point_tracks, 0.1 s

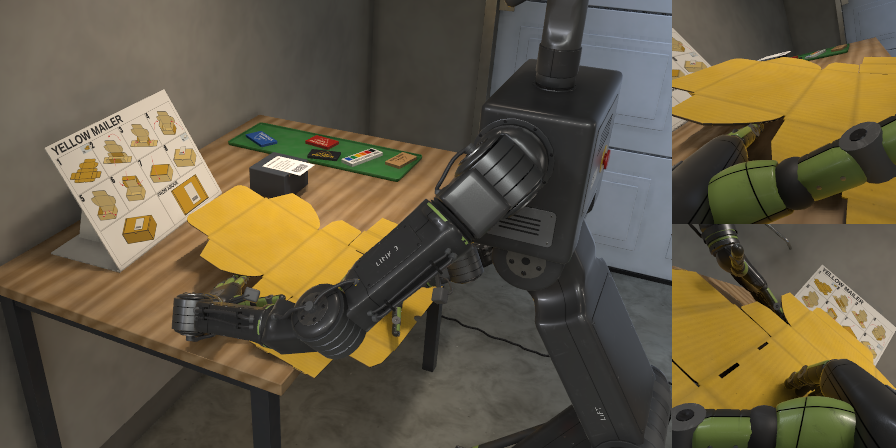R 64 168 1488, -45 72 53, -85 -52 -1, 96, tips 109 -13 68, 21 106 124, 4 107 125, -13 107 122, -28 104 102. L -172 193 1445, 37 61 70, 12 71 -69, 96, tips 122 -2 32, 23 -144 97, 4 -153 102, -18 -145 97, -39 -125 84. Base. Camera 1655, 1 -88 -48
0: (395.3, 264.9, 1.425)
1: (390.7, 320.1, 1.489)
2: (342.3, 290.6, 1.488)
3: (0.109, -0.013, 0.068)
4: (0.021, 0.106, 0.124)
5: (0.004, 0.107, 0.125)
6: (-0.013, 0.107, 0.122)
7: (-0.028, 0.104, 0.102)
10: (219.6, 286.9, 1.361)
11: (249.6, 344.5, 1.405)
12: (247.4, 297.3, 1.485)
13: (0.122, -0.002, 0.032)
14: (0.023, -0.144, 0.097)
15: (0.004, -0.153, 0.102)
16: (-0.018, -0.145, 0.097)
17: (-0.039, -0.125, 0.084)
base: (0.000, 0.000, 0.000)

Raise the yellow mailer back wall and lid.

0: (395.9, 268.6, 1.429)
1: (390.3, 323.4, 1.493)
2: (342.3, 293.6, 1.490)
3: (0.116, -0.008, 0.053)
4: (0.021, 0.107, 0.124)
5: (0.005, 0.106, 0.126)
10: (219.5, 286.9, 1.361)
11: (249.3, 344.6, 1.405)
12: (247.3, 297.3, 1.485)
13: (0.123, -0.001, 0.032)
14: (0.017, -0.140, 0.101)
16: (-0.018, -0.144, 0.098)
